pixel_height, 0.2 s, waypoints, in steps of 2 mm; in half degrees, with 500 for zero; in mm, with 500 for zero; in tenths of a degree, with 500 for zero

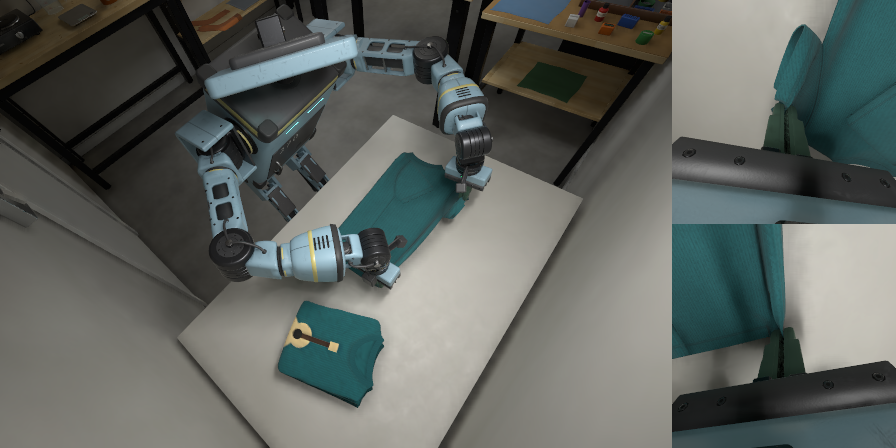R 8 866 306, 6 100 -4, 79 -7 -61, 3. L 276 828 553, 9 99 -6, -78 11 61, 3. Base. Camera 1726, -12 86 50, 99 13 0

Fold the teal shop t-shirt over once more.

R378279433497500497498 L460189455498500498497 B500500500
